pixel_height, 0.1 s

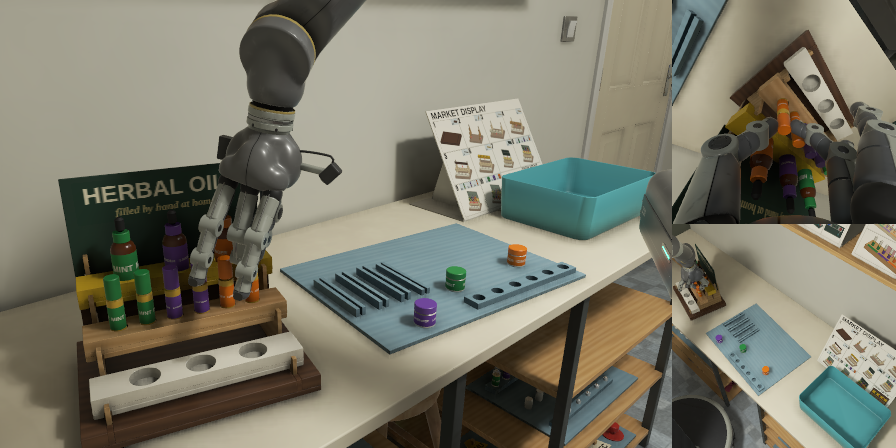R -118 296 703, -19 98 0, -26 -4 -97, 14, tips 0 -19 175, 30 95 176, 0 18 178, -30 95 176. Base. Camera 475, 0 34 94, 100 0 0

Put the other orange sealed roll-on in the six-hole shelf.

R250250180500500500503t500498500i500500500m500502500r500500500 B500500500
